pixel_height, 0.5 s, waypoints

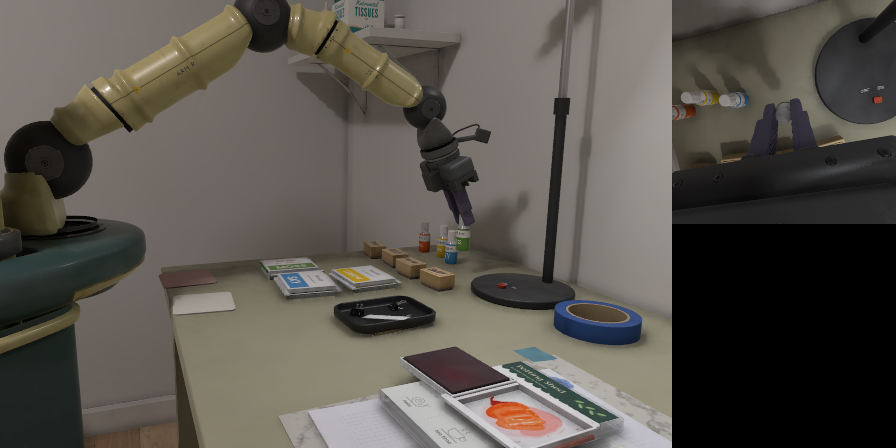R 245 172 1010, 39 91 15, 37 -1 -93, 16. Camera 285, 0 18 98, 100 -1 0

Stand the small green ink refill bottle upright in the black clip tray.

R410231115499520501494
